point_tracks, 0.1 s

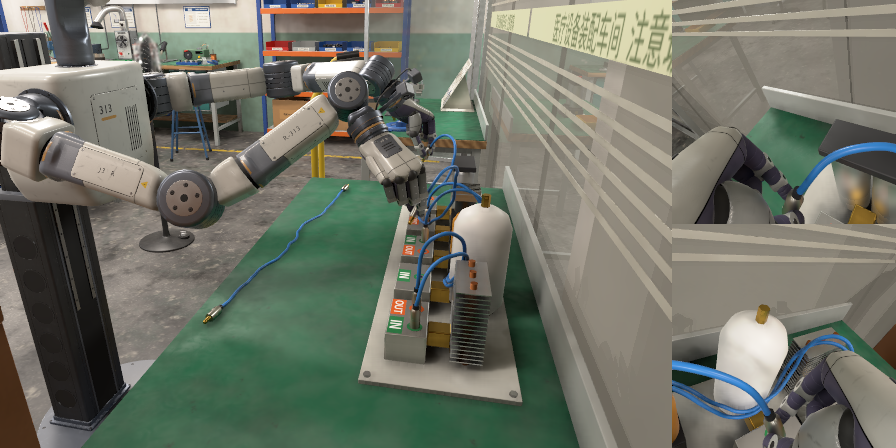R 138 -29 866, 30 83 47, 44 32 -84, 3, tips 16 34 125, 16 59 126, 6 45 62, -10 43 56, -22 42 51. L 222 -180 1227, 22 96 15, -76 26 -59, 3, tips 15 -34 124, 16 -59 125, 6 -45 63, -10 -43 56, -22 -42 51. Base. Camera 1278, 0 -92 -38
0: (397.9, 143.6, 0.810)
1: (410.6, 204.3, 0.876)
2: (418.0, 208.1, 0.857)
3: (0.016, 0.034, 0.125)
4: (0.016, 0.059, 0.126)
5: (0.006, 0.045, 0.062)
6: (-0.010, 0.043, 0.056)
7: (-0.022, 0.042, 0.051)
10: (415.7, 101.0, 1.209)
11: (422.1, 150.6, 1.220)
12: (428.2, 149.0, 1.234)
13: (0.015, -0.034, 0.124)
14: (0.016, -0.059, 0.125)
15: (0.006, -0.045, 0.063)
16: (-0.010, -0.043, 0.056)
17: (-0.022, -0.042, 0.051)
base: (0.000, 0.000, 0.000)

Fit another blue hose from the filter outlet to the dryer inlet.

0: (389.1, 162.3, 0.826)
1: (409.7, 214.1, 0.899)
2: (416.4, 217.7, 0.883)
3: (0.018, 0.049, 0.120)
4: (0.018, 0.044, 0.121)
6: (-0.010, 0.042, 0.056)
7: (-0.021, 0.041, 0.051)
10: (409.2, 114.0, 1.222)
11: (420.7, 161.5, 1.216)
12: (426.3, 160.2, 1.227)
13: (0.017, -0.048, 0.120)
14: (0.018, -0.045, 0.121)
16: (-0.010, -0.042, 0.056)
17: (-0.021, -0.042, 0.051)
